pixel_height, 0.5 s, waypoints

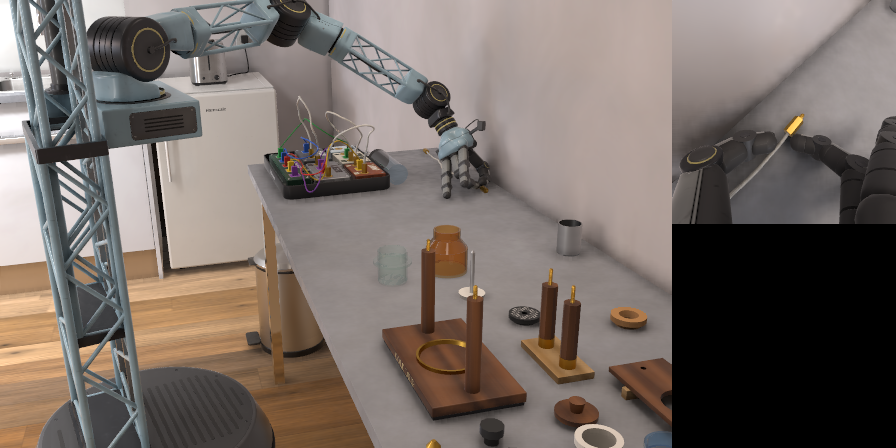R 372 590 1930, 43 78 -46, -62 -12 -78, 15, tips 0 -21 158, 30 124 158, 0 18 160, -30 124 157. Base. Camera 599, -1 33 94, 100 3 0

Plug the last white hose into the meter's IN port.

R479185009500500501485t500506500i500501499m500491500r500500500 B500500500
